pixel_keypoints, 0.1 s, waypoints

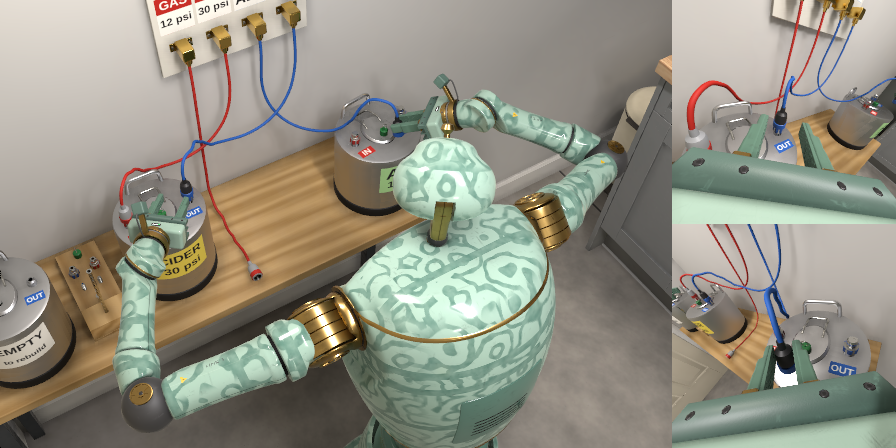R 146 -233 1820, -85 7 53, 35 -69 64, 24. L -346 -46 1656, 13 -62 77, 99 12 -7, 44. Base. Camera 1591, 1 -61 -79

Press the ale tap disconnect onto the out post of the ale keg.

R621333517569341511572326507 L320520500351469500322463500 B500500499
